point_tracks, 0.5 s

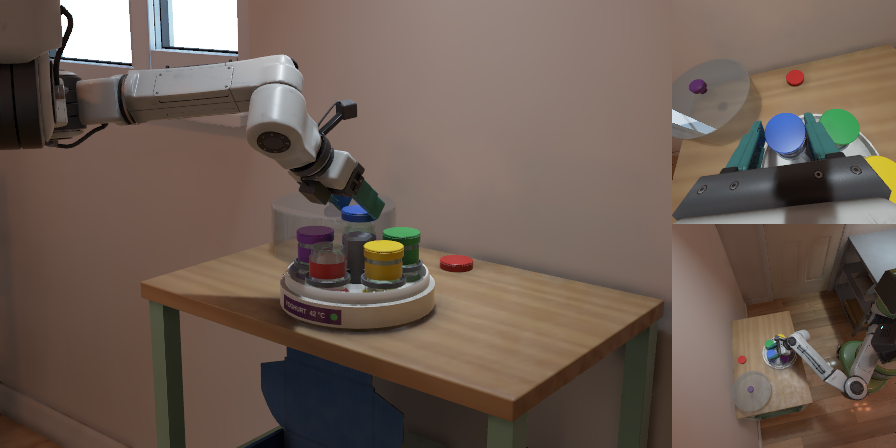R 35 -30 1409, 52 48 71, 74 16 -65, 55. Camera 469, 0 -97 -25
0: (315.8, 161.4, 1.324)
1: (339.6, 199.3, 1.434)
2: (377.0, 206.7, 1.385)

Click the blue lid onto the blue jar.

0: (315.6, 174.5, 1.329)
1: (342.0, 211.9, 1.435)
2: (373.6, 218.5, 1.394)
